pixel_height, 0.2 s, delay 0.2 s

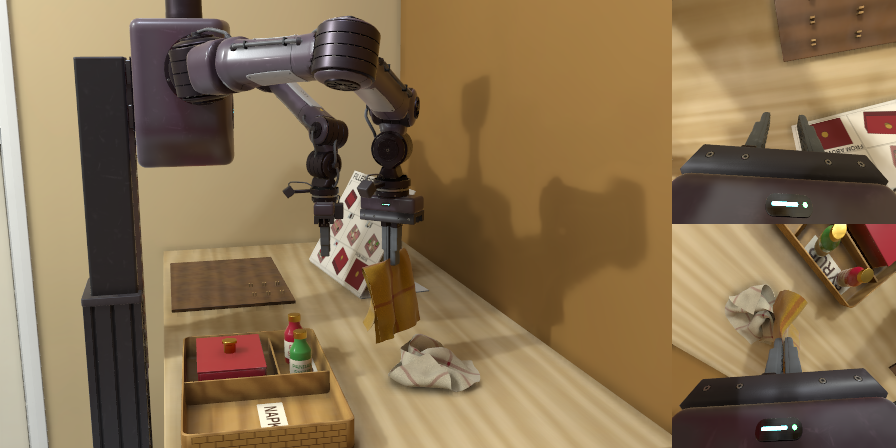R 101 356 1420, 0 100 0, -86 0 51, 3. L -30 437 1839, 0 100 0, 4 0 100, 39. Base. Camera 573, 0 20 98, 100 1 0

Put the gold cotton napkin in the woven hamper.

R396267217500470500501 L325248136 B500500500
